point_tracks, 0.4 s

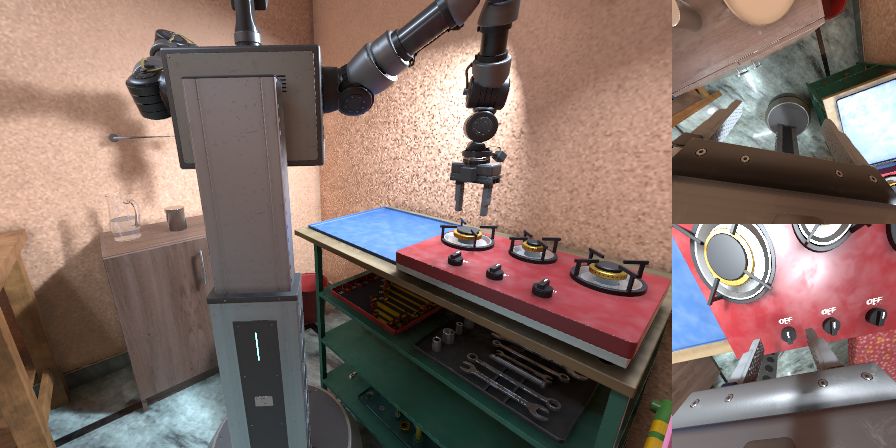R 358 -40 822, 3 95 30, 61 22 -76, 59. L -411 -364 1341, 2 95 30, 100 -3 2, 110. Base. Camera 436, -2 -95 -30
0: (474.9, 162.1, 0.786)
1: (456.4, 205.3, 0.852)
2: (484.7, 210.8, 0.791)
10: (236.8, 109.5, 1.305)
11: (255.2, 138.5, 1.343)
12: (225.0, 139.3, 1.340)
base: (0.000, 0.000, 0.000)

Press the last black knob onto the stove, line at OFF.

done
